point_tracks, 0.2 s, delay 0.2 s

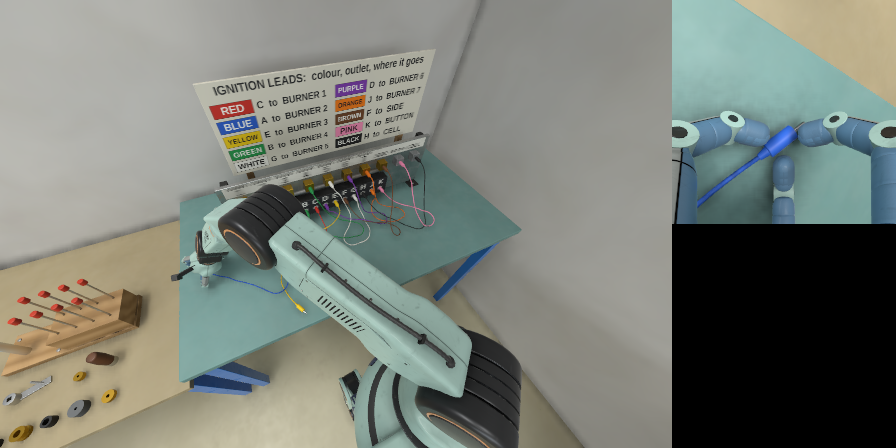R -467 165 786, -53 45 72, -26 -89 36, 26, tips 0 -21 132, 18 11 132, -18 10 132. Base. Camera 1547, 0 -62 -78
0: (205.9, 258.6, 0.700)
1: (202.1, 276.5, 0.777)
2: (201.5, 263.8, 0.794)
3: (0.000, -0.021, 0.132)
4: (0.018, 0.011, 0.132)
5: (-0.018, 0.010, 0.132)
base: (0.000, 0.000, 0.000)

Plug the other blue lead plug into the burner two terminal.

0: (206.6, 259.5, 0.704)
1: (202.6, 275.5, 0.783)
2: (202.2, 266.0, 0.796)
3: (0.000, -0.015, 0.132)
4: (0.013, 0.008, 0.133)
5: (-0.013, 0.007, 0.133)
